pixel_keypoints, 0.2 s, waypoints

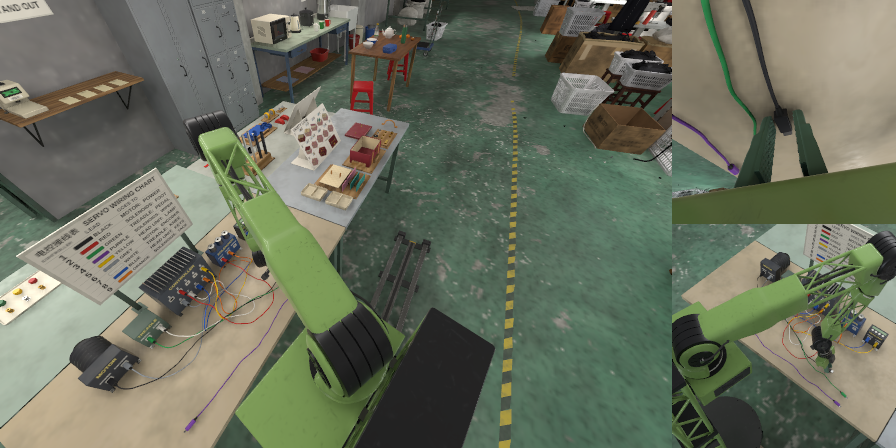R -246 210 1218, 11 37 92, -94 -26 22, 24. Base. Camera 1062, 0 -66 -75

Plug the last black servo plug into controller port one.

R440554501450564503446562499 B500500500
